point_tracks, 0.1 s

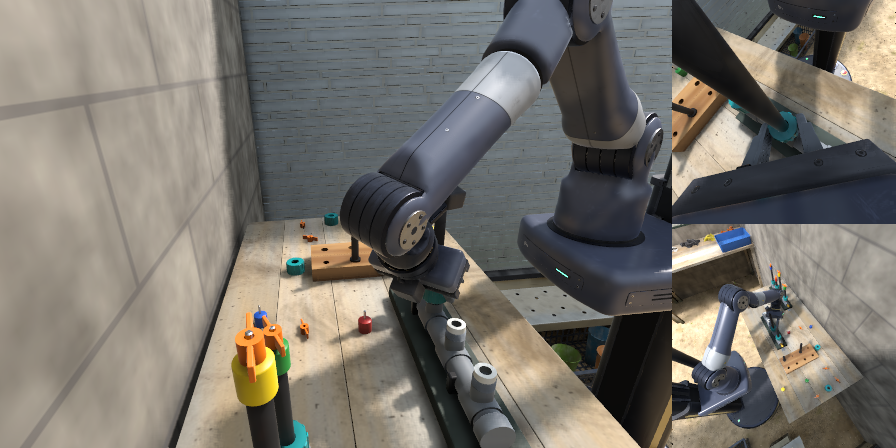R 144 94 545, 43 46 77, 80 21 -57, 37. Base. Camera 401, -4 -92 -39
0: (411.3, 254.7, 0.452)
1: (416.0, 281.7, 0.561)
2: (452.8, 293.5, 0.529)
base: (0.000, 0.000, 0.000)

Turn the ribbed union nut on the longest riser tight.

0: (391.8, 247.8, 0.473)
1: (420.9, 280.5, 0.565)
2: (445.2, 295.0, 0.528)
